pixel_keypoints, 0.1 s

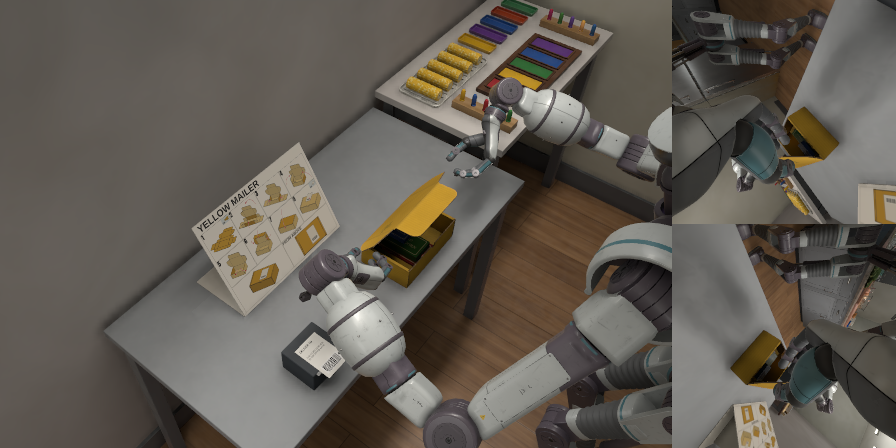R 356 -178 1960, -88 45 13, 42 88 -25, 28, tips 21 34 153, 30 83 154, 6 83 154. L 75 87 1719, 7 -42 91, -88 -45 -14, 29, tips 21 -33 153, 30 -83 154, 6 -83 154. Base. Camera 1528, 0 -66 -75

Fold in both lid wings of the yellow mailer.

R654391505612405502621431504t500500500i500500500m500500500 L528588510522543507539559510t500499500i500501500m500500500 B500500500
